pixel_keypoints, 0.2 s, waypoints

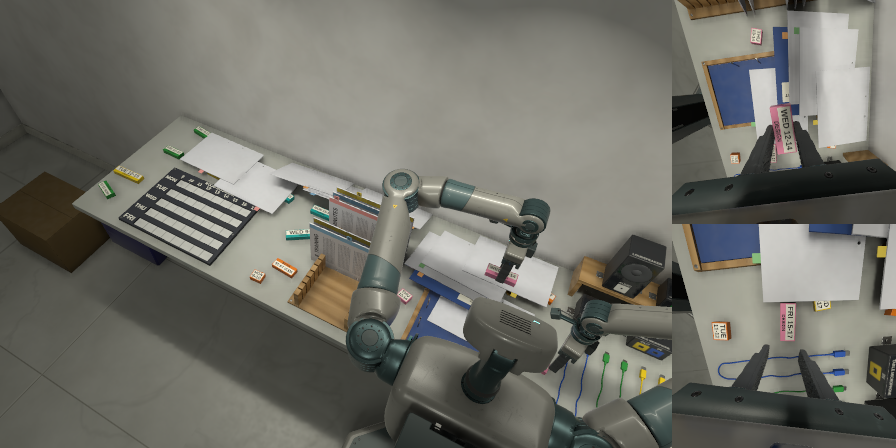R 658 402 1347, -1 64 77, 67 -56 48, 54. L 490 144 1343, -1 63 77, 47 -68 57, 35. Base. Camera 1387, 2 -63 -77

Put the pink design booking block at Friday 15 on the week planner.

R722670526703710524711682526 L671529491661556489657574493 B500500500
